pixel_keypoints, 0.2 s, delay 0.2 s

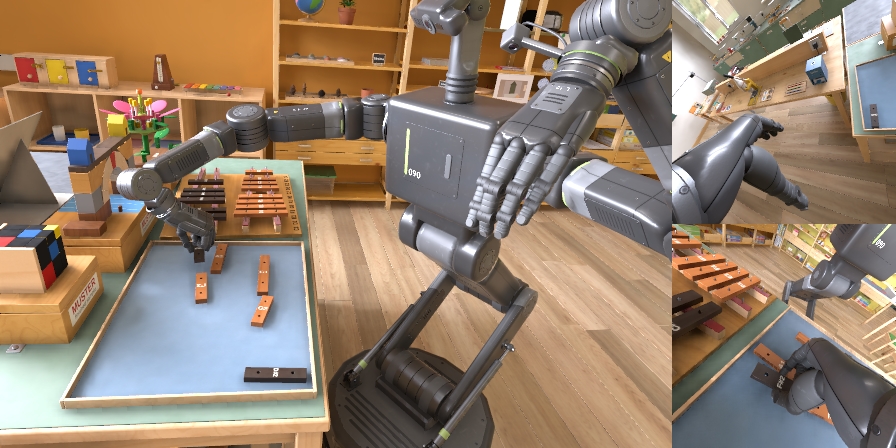R -332 57 1055, -11 80 60, 96 -7 27, 10, tips 15 28 124, 16 64 125, 6 44 69, -10 40 61, -21 40 56. L 194 -19 487, -7 89 44, 76 -24 60, 96, tips 15 12 123, 21 -106 124, 4 -106 125, -13 -107 122, -28 -104 102. Base. Camera 586, 7 -90 -44

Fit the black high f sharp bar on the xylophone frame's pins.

R353440495356502500364503493t501505499i501495499m500500500r500500500l500501499 L699310500 B500500500
